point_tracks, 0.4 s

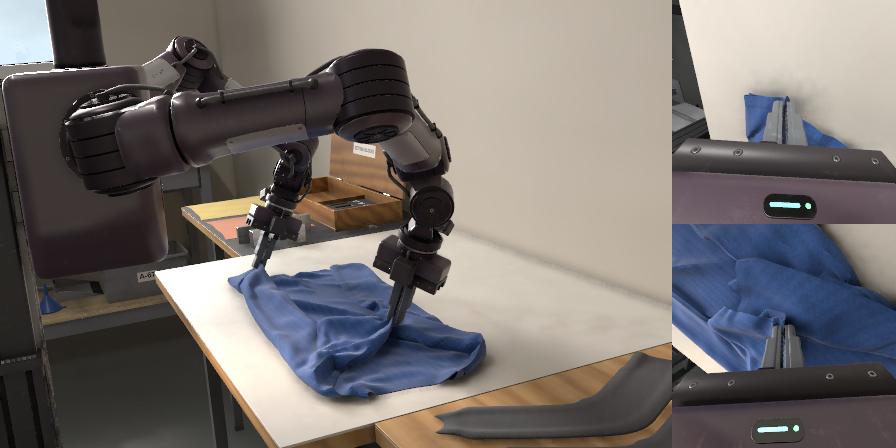R 99 148 1273, -23 88 41, 85 39 -37, 2. L -168 87 1698, -34 94 4, 86 30 42, 3. Base. Camera 1307, -8 -97 -22
0: (415.1, 249.9, 1.223)
1: (389.4, 310.5, 1.277)
2: (401.3, 316.3, 1.269)
10: (276.8, 211.1, 1.693)
11: (262.9, 264.0, 1.703)
12: (253.4, 261.1, 1.693)
base: (0.000, 0.000, 0.000)

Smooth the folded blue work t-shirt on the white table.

0: (419.8, 254.9, 1.227)
1: (393.5, 314.5, 1.281)
2: (403.9, 320.1, 1.273)
10: (279.3, 212.9, 1.695)
11: (263.4, 265.2, 1.704)
12: (255.3, 262.5, 1.696)
